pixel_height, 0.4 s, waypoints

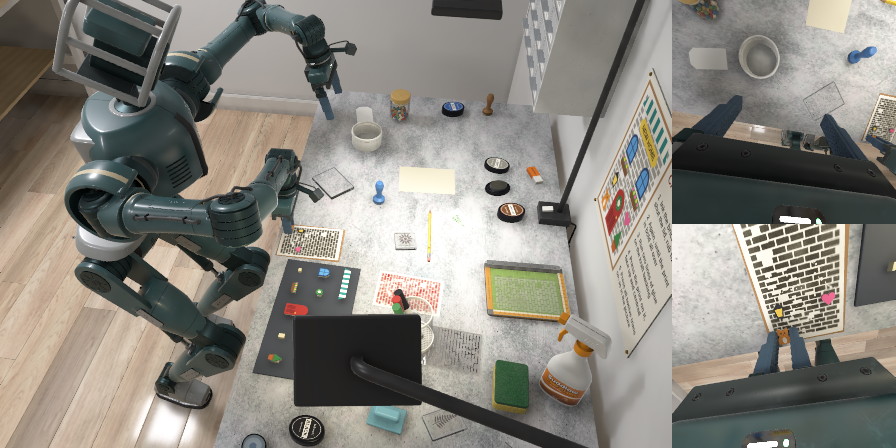R -138 1065 986, 0 100 -1, -14 -1 -99, 17. L -22 903 1284, 26 96 -5, -17 0 -98, 110. Base. Camera 1086, -1 73 68, 100 2 0

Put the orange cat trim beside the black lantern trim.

R288226014500500500515 L333101183 B500500500
